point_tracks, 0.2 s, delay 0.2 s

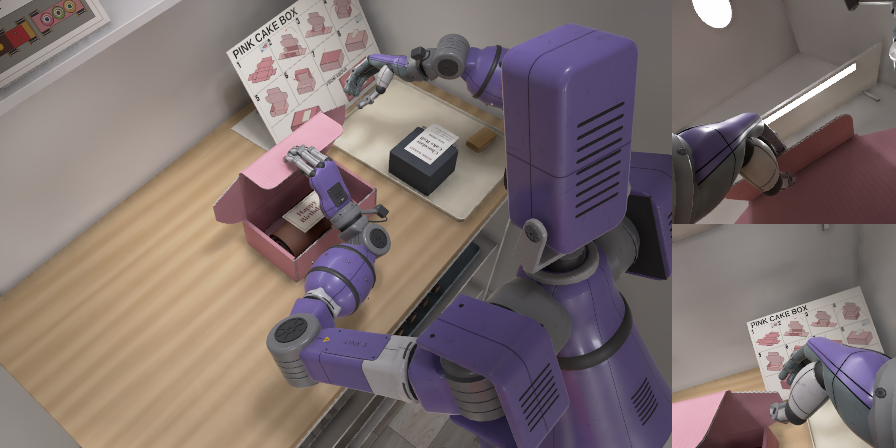R 44 -279 1394, -66 68 31, -47 -70 53, 36, tips 15 21 124, 21 72 125, 4 72 125, -12 73 121. L -74 -132 1285, -71 -50 49, 8 64 76, 15, tips 15 -31 124, 20 -62 126, 3 -61 125, -13 -60 123. Base. Camera 1178, -2 -60 -80
0: (393.4, 52.0, 1.357)
1: (361.7, 102.2, 1.379)
2: (348.9, 86.7, 1.409)
3: (0.015, 0.021, 0.124)
4: (0.021, 0.072, 0.125)
5: (0.004, 0.072, 0.125)
6: (-0.012, 0.073, 0.121)
10: (341.0, 184.9, 1.226)
11: (298.9, 163.2, 1.299)
12: (296.7, 150.4, 1.272)
13: (0.015, -0.031, 0.124)
14: (0.020, -0.062, 0.126)
15: (0.003, -0.061, 0.125)
16: (-0.013, -0.060, 0.123)
base: (0.000, 0.000, 0.000)

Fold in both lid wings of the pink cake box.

0: (393.3, 51.9, 1.357)
1: (361.6, 102.2, 1.379)
2: (348.9, 86.7, 1.409)
10: (346.1, 174.3, 1.182)
11: (305.1, 161.7, 1.270)
12: (299.6, 140.7, 1.233)
13: (0.015, -0.021, 0.124)
14: (0.021, -0.073, 0.125)
15: (0.004, -0.073, 0.125)
16: (-0.011, -0.080, 0.119)
